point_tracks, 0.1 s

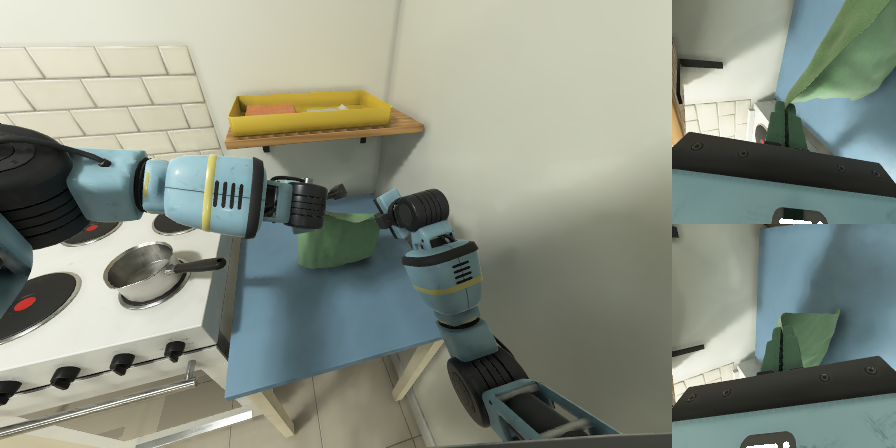R 123 -21 627, -19 2 98, 51 86 8, 2. L -101 -45 575, -24 -7 97, 14 98 11, 2. Base. Head -3 40. Camera 1403, 0 -76 -64
0: (399.1, 212.5, 0.509)
1: (377.1, 212.1, 0.626)
2: (380.9, 218.8, 0.628)
10: (299.7, 205.3, 0.458)
11: (296.3, 209.6, 0.576)
12: (295.0, 201.2, 0.573)
base: (0.000, 0.000, 0.000)
head: (-0.048, 0.700)

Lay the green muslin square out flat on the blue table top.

0: (399.7, 213.8, 0.508)
1: (377.7, 213.5, 0.625)
2: (381.2, 219.6, 0.626)
10: (300.3, 207.7, 0.457)
11: (296.7, 211.4, 0.574)
12: (295.5, 203.6, 0.572)
